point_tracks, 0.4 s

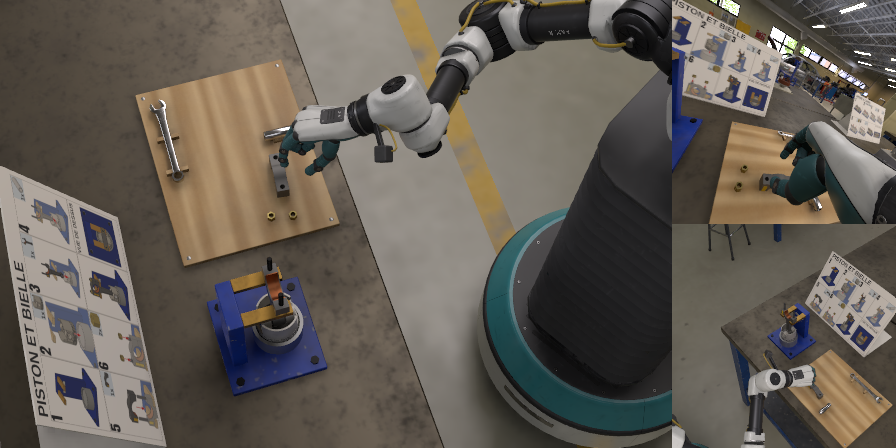R -64 -99 1887, -38 58 72, -92 -28 -25, 17, tips 15 25 125, 15 69 125, 6 44 75, -10 40 66, -21 39 59. Base. Camera 1751, 3 -44 -90
0: (323.5, 117.8, 1.800)
1: (307.3, 167.2, 1.892)
2: (287.0, 160.7, 1.883)
3: (0.015, 0.025, 0.125)
4: (0.015, 0.069, 0.125)
5: (0.006, 0.044, 0.075)
6: (-0.010, 0.040, 0.066)
7: (-0.021, 0.039, 0.059)
base: (0.000, 0.000, 0.000)

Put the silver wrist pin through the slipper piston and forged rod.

0: (327.5, 96.8, 1.850)
1: (302.1, 150.7, 1.926)
2: (285.6, 137.7, 1.926)
3: (0.015, 0.025, 0.124)
